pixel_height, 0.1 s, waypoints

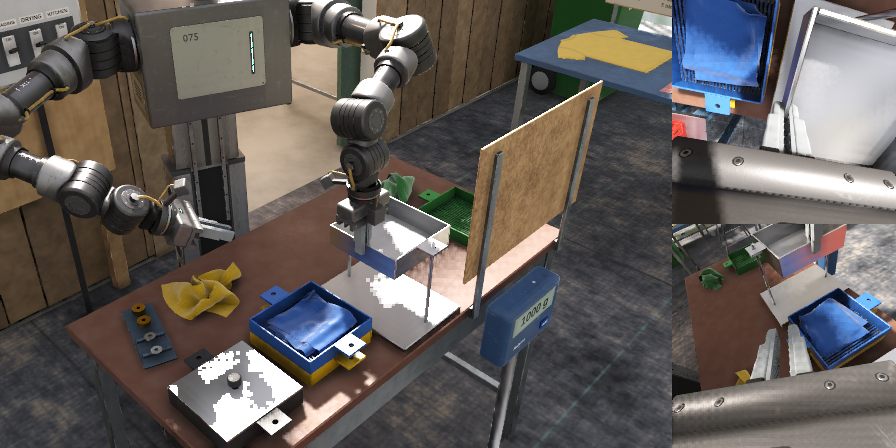R -216 799 1174, 81 47 35, 40 0 -92, 12. L 61 846 1196, 0 100 0, 70 0 72, 4. Base. Camera 1049, 0 55 83, 100 -1 0

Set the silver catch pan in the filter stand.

R225232251500500500500 L361256175501500499496 B500500500
